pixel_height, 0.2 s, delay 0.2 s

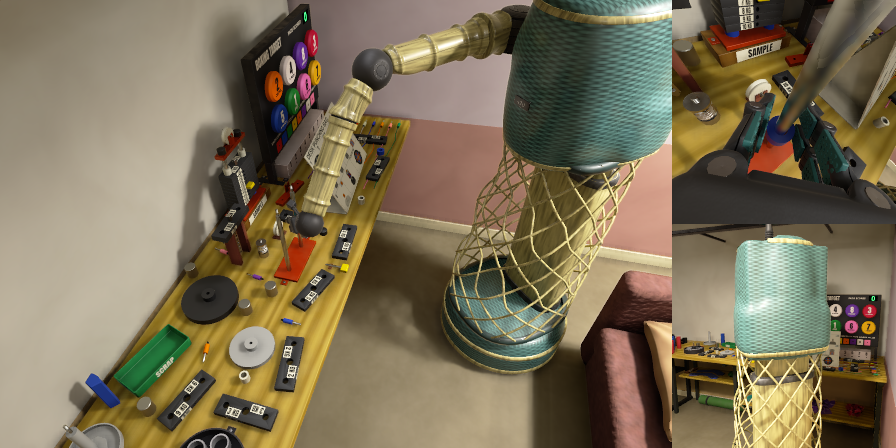R -209 1058 1135, -29 63 72, 93 0 37, 34. Base. Camera 1194, -5 69 72, 100 7 0

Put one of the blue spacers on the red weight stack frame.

R299235061500500500466 B500500500
